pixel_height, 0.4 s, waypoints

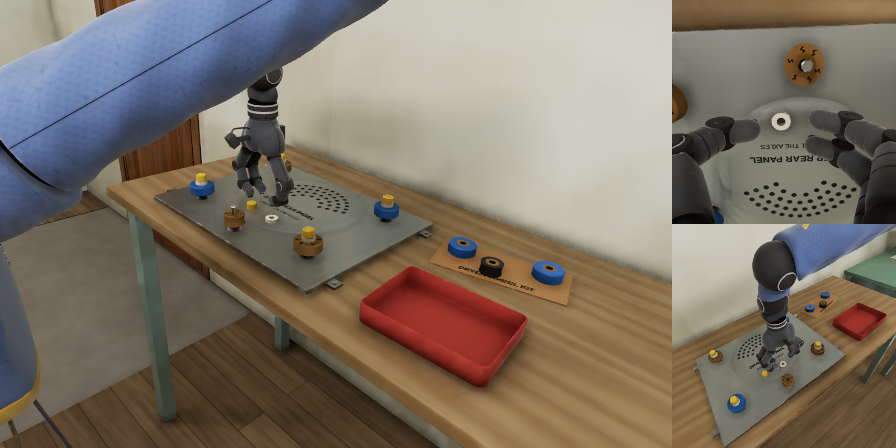R -130 404 917, 0 100 1, -66 -1 75, 47, tips 0 -36 159, 15 34 161, -15 34 161. Base. Camera 466, 3 45 89, 100 -6 0

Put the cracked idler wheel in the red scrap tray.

R235203059500500500501t500499500i500501500m500501500 B500500500
